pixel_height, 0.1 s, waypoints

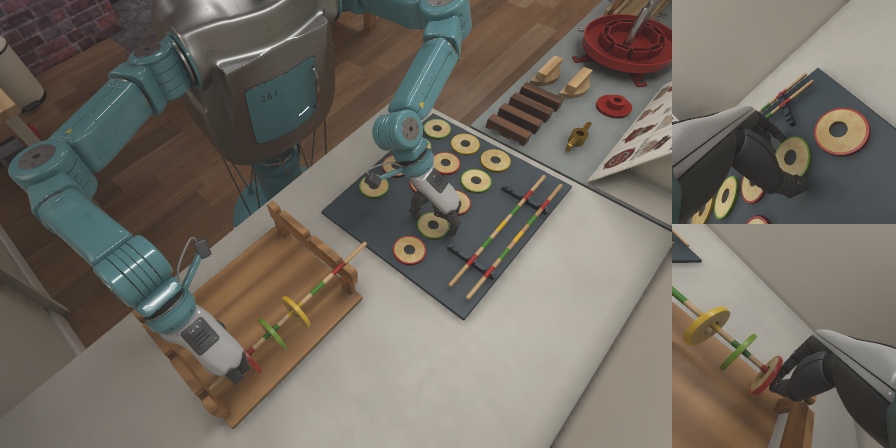R -198 637 176, 0 100 0, 71 0 -70, 0, tips 16 37 125, 16 56 125, 6 44 67. L 153 717 475, 0 100 0, -83 0 55, 41, tips 15 -8 125, 15 -85 126, 6 -43 73. Base. Camera 742, -6 83 56, 100 7 0

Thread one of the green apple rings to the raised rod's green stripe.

R236362105500500500501t501506499i501495498m500500500 L430215056488502510485t500495500i500505500m500500496 B500500500
